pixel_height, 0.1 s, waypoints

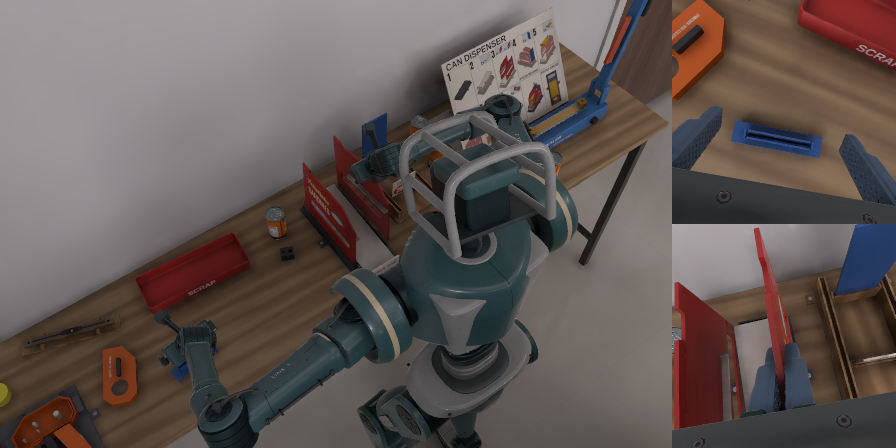R 6 1366 1137, -35 79 51, 83 0 56, 5. L -416 1472 706, -35 86 38, 75 1 66, 110. Base. Camera 1582, -3 82 58, 100 4 0

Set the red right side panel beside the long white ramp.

R358170214500500500496 L184343110 B500500500
